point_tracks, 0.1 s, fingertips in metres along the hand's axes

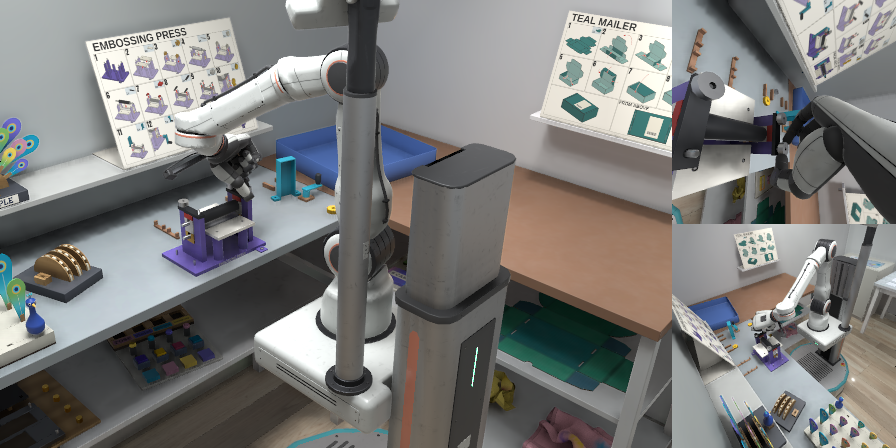R -210 -77 1774, 52 68 51, -21 -48 85, 11, tips 24 44 154, 25 87 157, 9 64 89, -15 61 80, -32 60 73. Base. Camera 889, 2 -89 -46
0: (220.8, 156.3, 1.712)
1: (250.6, 194.6, 1.760)
2: (249.3, 189.1, 1.787)
3 thumb: (0.024, 0.044, 0.154)
4 index: (0.025, 0.087, 0.157)
5 middle: (0.009, 0.064, 0.089)
6 ring: (-0.015, 0.061, 0.080)
7 little: (-0.032, 0.060, 0.073)
base: (0.000, 0.000, 0.000)

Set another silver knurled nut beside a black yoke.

0: (221.0, 156.4, 1.712)
1: (250.9, 195.1, 1.759)
2: (249.4, 188.8, 1.788)
3 thumb: (0.024, 0.041, 0.154)
4 index: (0.024, 0.091, 0.157)
5 middle: (0.009, 0.063, 0.090)
6 ring: (-0.014, 0.061, 0.080)
7 little: (-0.031, 0.060, 0.074)
